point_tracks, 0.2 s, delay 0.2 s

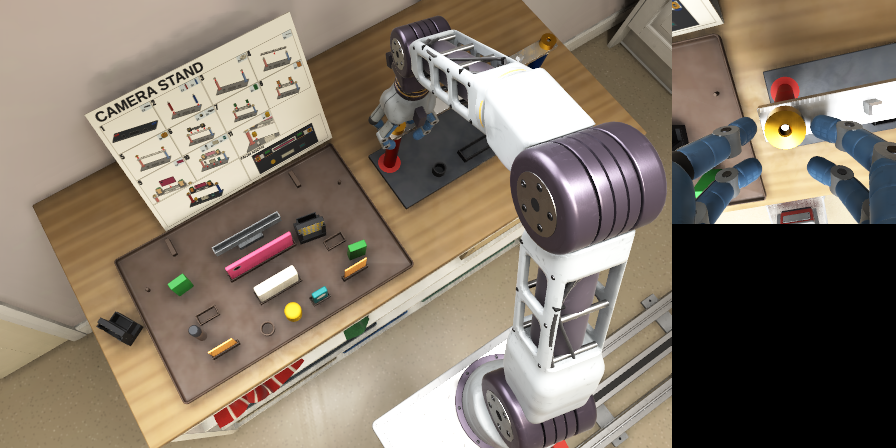R 124 -179 1040, -1 33 94, 93 -35 13, 41, tips 18 -28 147, 18 28 146, -18 26 146, -18 -27 146. Camera 1097, 0 -34 -94
0: (408.4, 95.3, 0.927)
1: (385.2, 135.0, 1.036)
2: (414.0, 124.8, 1.044)
3: (0.018, -0.028, 0.147)
4: (0.018, 0.028, 0.146)
5: (-0.018, 0.026, 0.146)
6: (-0.018, -0.027, 0.146)

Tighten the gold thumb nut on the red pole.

0: (414.6, 89.7, 0.930)
1: (401.6, 138.2, 1.034)
2: (408.5, 111.6, 1.053)
5: (-0.018, 0.027, 0.146)
